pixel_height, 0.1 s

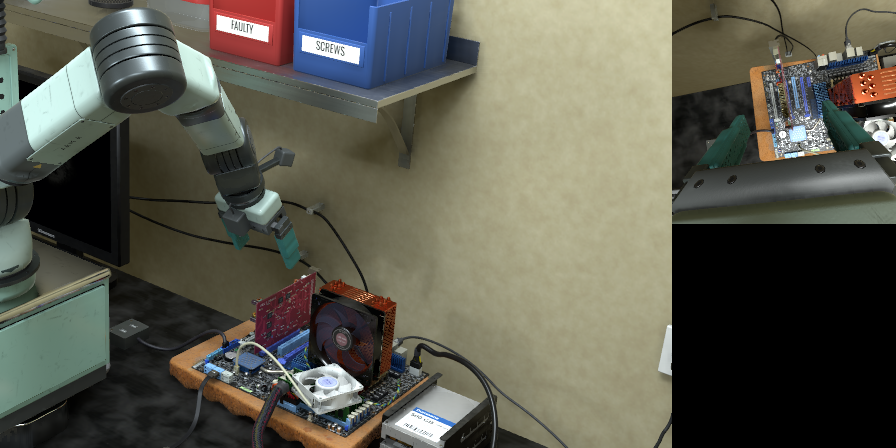R -61 730 1624, 27 88 38, 81 0 -58, 94. Camera 961, 3 39 92, 100 -7 0

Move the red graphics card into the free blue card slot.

R265243239499500501500
